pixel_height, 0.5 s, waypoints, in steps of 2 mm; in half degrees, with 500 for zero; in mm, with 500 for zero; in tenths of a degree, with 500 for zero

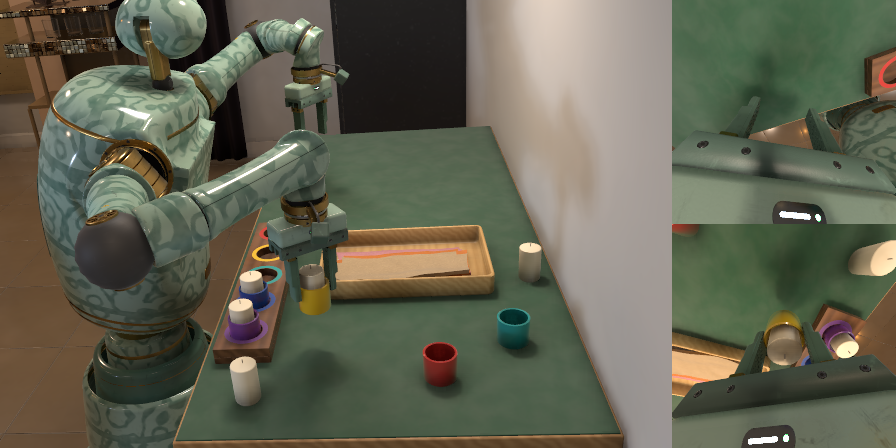R -79 555 924, -1 100 0, -88 -1 -48, 49. L -95 508 1525, -1 100 -1, -61 -1 -79, 64. Base. Camera 1467, -3 44 90, 100 8 0

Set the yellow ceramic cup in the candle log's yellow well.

R292225463500504501494 L311132479 B500500500
